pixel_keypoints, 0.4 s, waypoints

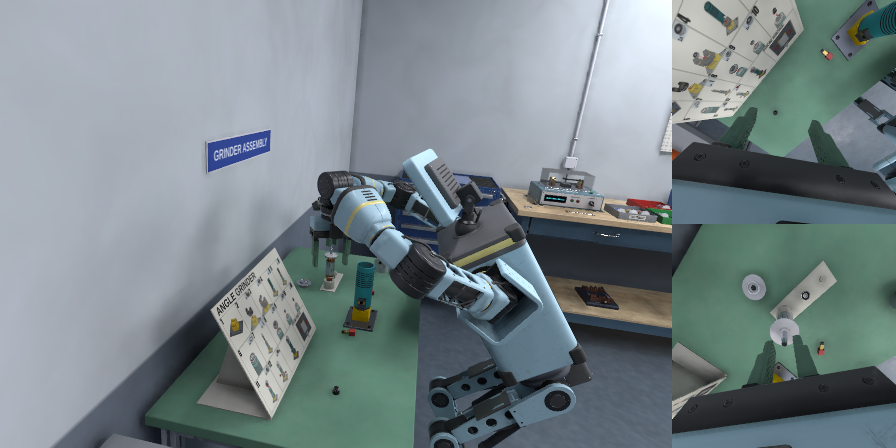R -16 70 1651, -8 95 29, 66 -17 73, 26. L -15 99 1156, -7 95 29, 95 -3 31, 72. Base. Camera 755, 7 -95 -30

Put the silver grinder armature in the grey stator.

R496494506490540506498536506 L496489500509552500477555500 B500500500
